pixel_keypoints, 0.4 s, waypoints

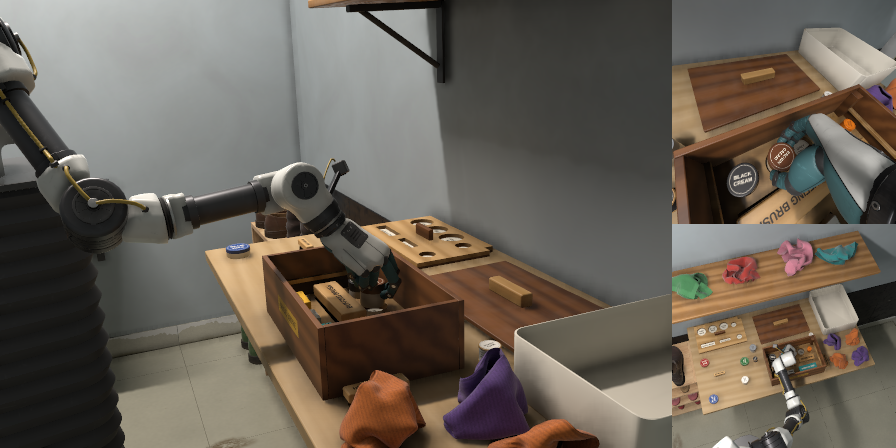R 62 104 1136, 13 76 63, 87 22 -45, 37, tips 14 21 124, 24 72 125, 6 73 125, -10 42 56, -22 42 51. Base. Camera 476, -6 -96 -27

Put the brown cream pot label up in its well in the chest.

R529515503524587500548598506t502514498i499493498m500493498r500500500l501499500 B500500500
